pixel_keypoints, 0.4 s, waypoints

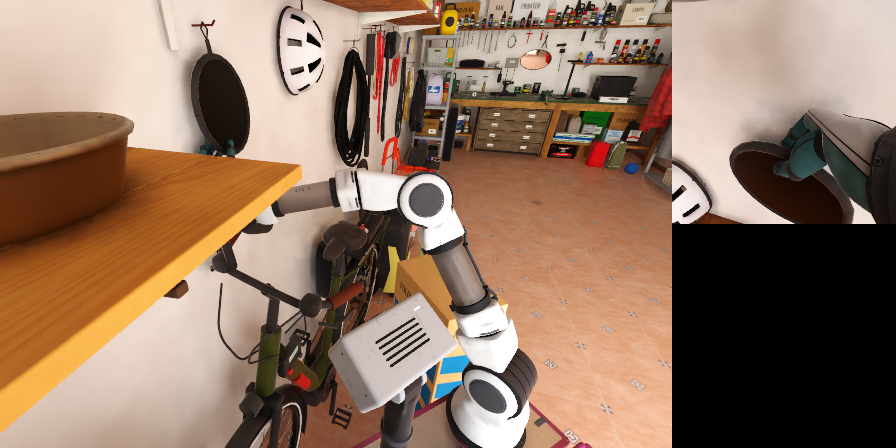R -283 -201 827, 11 -89 44, -93 7 36, 5, tips 15 34 125, 21 55 126, 4 53 126, -12 52 122. Camera 1666, -1 -88 -48

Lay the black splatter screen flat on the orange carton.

R376433493392374495386376491t504530486i499484492m501494495r501494498
